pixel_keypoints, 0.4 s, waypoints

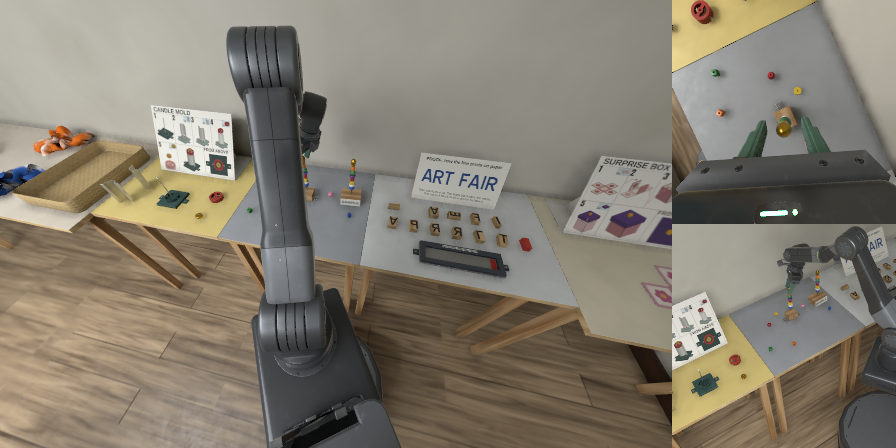R -132 -260 887, -29 45 84, 53 -65 53, 49. Base. Camera 734, 0 -63 -77

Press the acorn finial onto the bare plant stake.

R473363488461407485474393493 B500500500
